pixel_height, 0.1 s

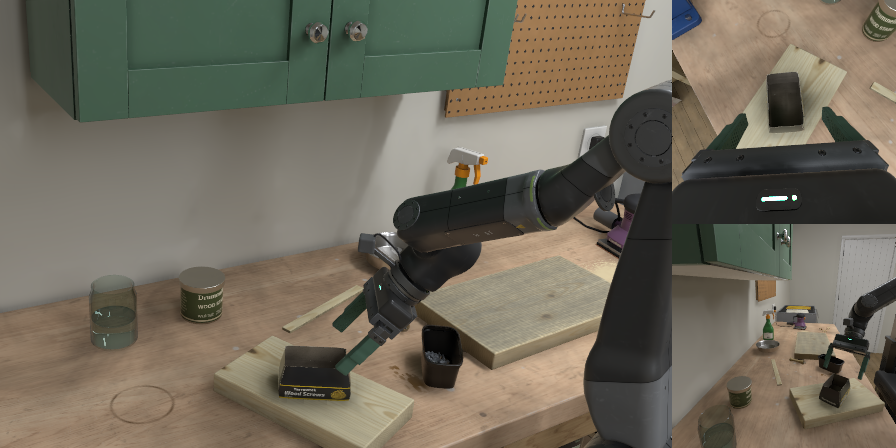R 69 665 1053, -61 79 -3, -4 0 100, 108. Camera 782, 3 41 91, 100 -9 0

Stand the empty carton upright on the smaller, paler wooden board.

R354328143500500500500
